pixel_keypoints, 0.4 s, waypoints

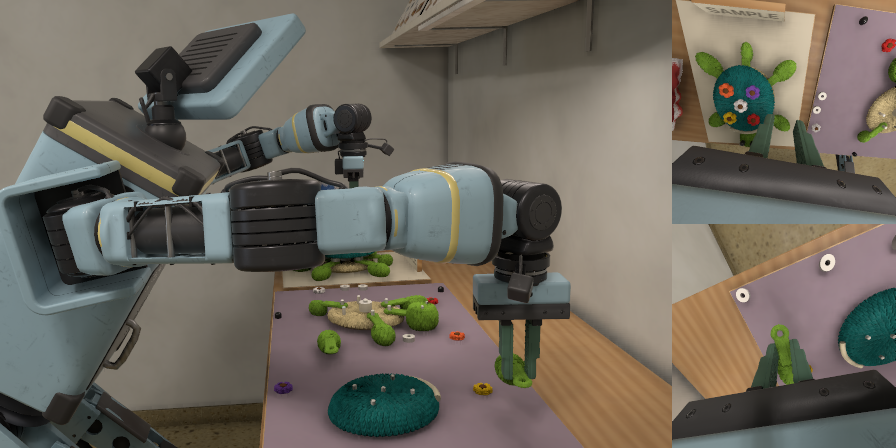R 236 186 799, 4 98 19, -100 3 6, 18. L 45 -45 1503, 3 98 18, -5 19 -98, 28. Base. Camera 440, -3 -98 -19

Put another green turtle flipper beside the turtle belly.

R621534652627649650614650646 L516397500
